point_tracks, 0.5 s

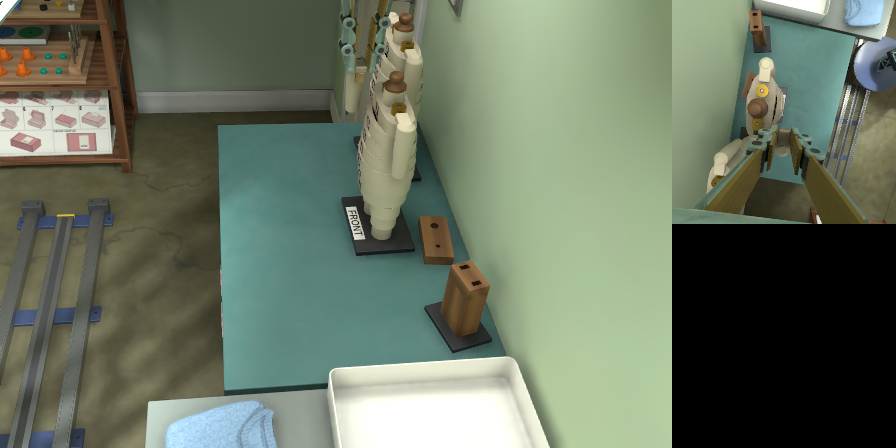R 44 -292 1301, -7 76 65, -98 7 -19, 23. Base. Camera 1010, 7 -75 -66
0: (367.1, -9.0, 1.223)
1: (371.9, 56.3, 1.305)
2: (348.2, 57.0, 1.297)
base: (0.000, 0.000, 0.000)

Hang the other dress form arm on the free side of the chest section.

0: (395.6, -12.8, 1.253)
1: (396.2, 50.9, 1.335)
2: (378.8, 51.3, 1.329)
